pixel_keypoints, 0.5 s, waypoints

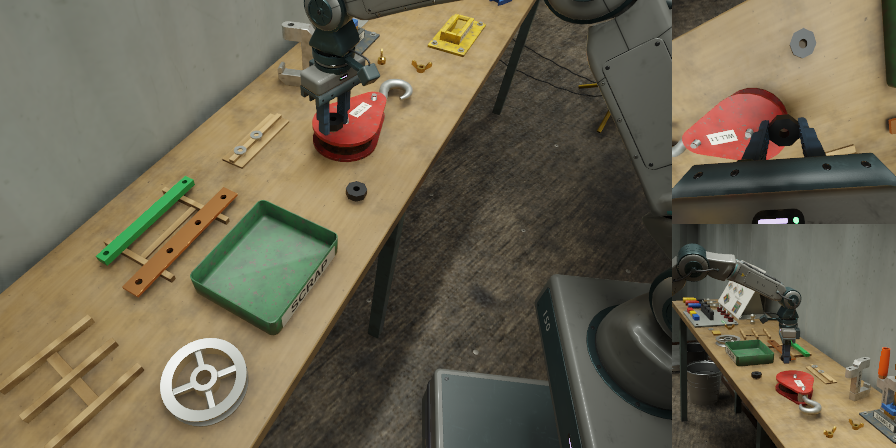R -5 -189 858, -1 63 78, -72 54 -44, 36. Camera 639, 1 -64 -77

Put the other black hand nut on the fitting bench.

R492289507504375489479370524
